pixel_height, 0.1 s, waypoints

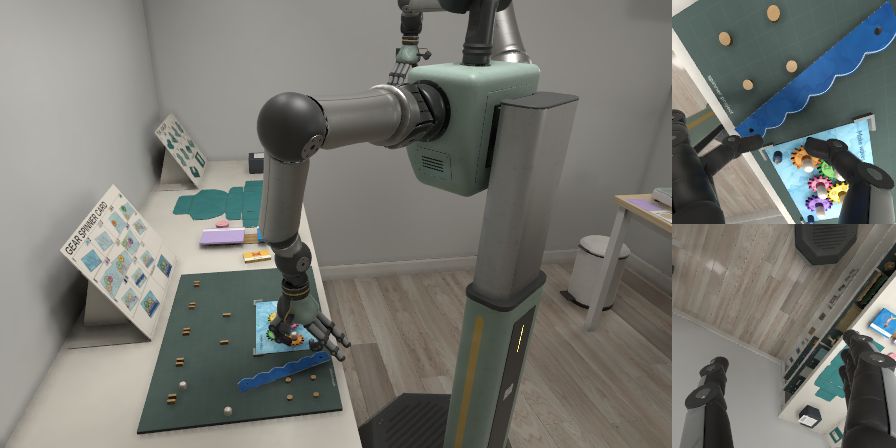R 264 256 1740, 0 100 0, -72 0 -69, 126, tips 0 -75 145, 23 74 147, 0 74 147, -23 74 147. L -72 699 829, 5 100 1, -96 4 29, 42, tips 0 31 129, 23 -103 129, 0 -29 131, -23 -103 129. Base. Camera 744, 1 42 91, 100 -1 0

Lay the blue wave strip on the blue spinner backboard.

R406086488500500500500 L296352042500541500501t500501500i500500500m500500500r500501500 B500500500
